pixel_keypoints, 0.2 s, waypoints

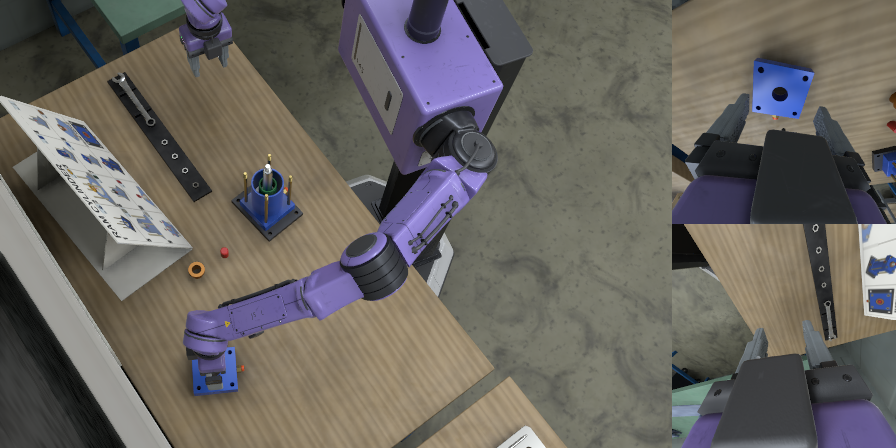R -268 -337 1693, -9 41 91, -89 38 -26, 52. L -247 275 1622, -8 40 91, -13 -91 39, 94. Base. Camera 1688, 9 -41 -91

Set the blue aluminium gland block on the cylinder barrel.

R369207500388252500357269500 L374686508376669507380750507 B500500500
